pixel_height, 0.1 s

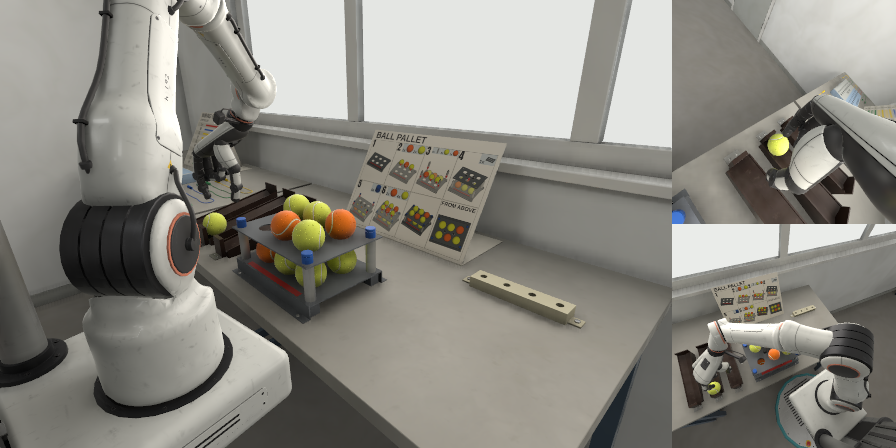R -318 284 972, 1 100 -2, -90 2 44, 46, tips 21 20 176, 22 113 178, 9 61 105, -14 57 93, -31 56 84. Base. Camera 436, -2 37 93, 100 4 0

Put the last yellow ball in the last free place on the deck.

R214199125502502500501t500500500i500500500m500500500l500500500 B500500500
